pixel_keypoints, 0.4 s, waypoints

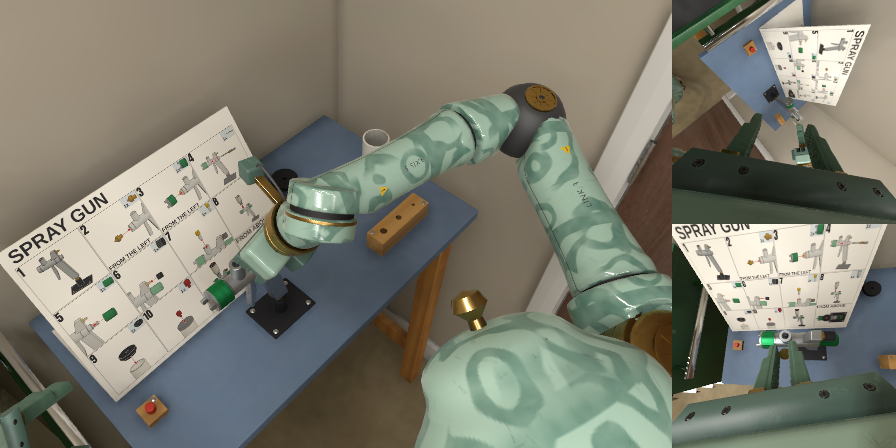R -117 42 794, -49 27 83, 52 -67 53, 14. L -272 201 583, 17 -18 97, -19 -97 -15, 60. Base. Camera 905, 0 -63 -78

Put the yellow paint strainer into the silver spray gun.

R442502512400549512412526509 L143886500 B500500500
